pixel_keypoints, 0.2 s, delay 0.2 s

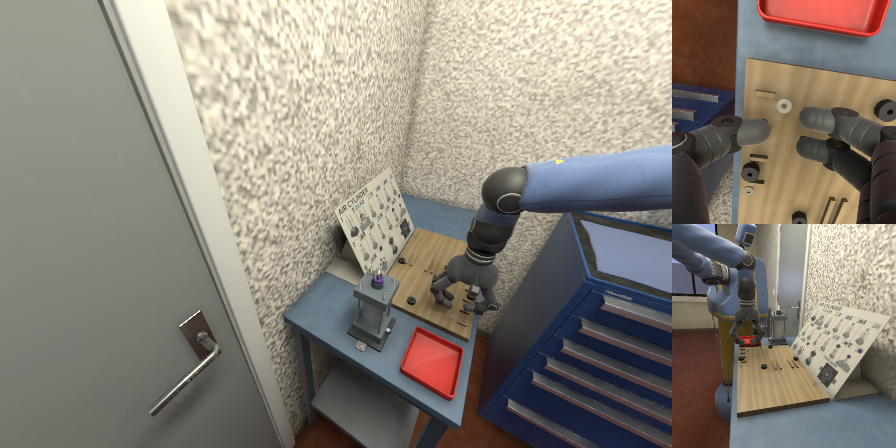R 335 226 667, 1 83 56, -89 -25 39, 24, tips 0 -24 159, 15 22 160, -15 23 160. Base. Camera 619, 0 -83 -55

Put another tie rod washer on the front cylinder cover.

R630589530623637530610629524t500500500i500500500m500500500 B500500500
